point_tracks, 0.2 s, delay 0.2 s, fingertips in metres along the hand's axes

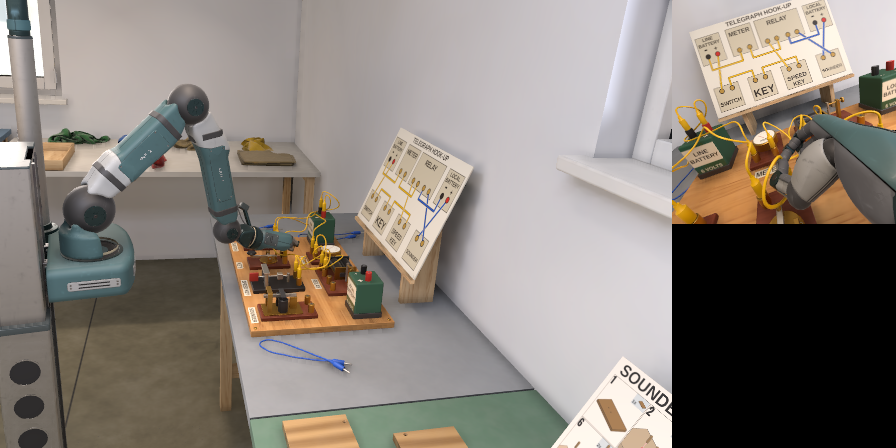R -147 64 1805, 18 23 96, 97 14 -21, 0, tips 19 40 104, 20 51 106, 7 45 63. Base. Camera 755, 7 -94 -33
0: (275.2, 236.0, 1.691)
1: (283.0, 243.8, 1.808)
2: (289.3, 244.8, 1.803)
3 thumb: (0.019, 0.040, 0.104)
4 index: (0.020, 0.051, 0.106)
5 middle: (0.007, 0.045, 0.063)
base: (0.000, 0.000, 0.000)

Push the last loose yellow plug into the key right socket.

0: (274.7, 241.9, 1.698)
1: (282.3, 249.6, 1.815)
2: (288.5, 250.6, 1.811)
3 thumb: (0.020, 0.053, 0.098)
4 index: (0.022, 0.037, 0.098)
5 middle: (0.007, 0.045, 0.065)
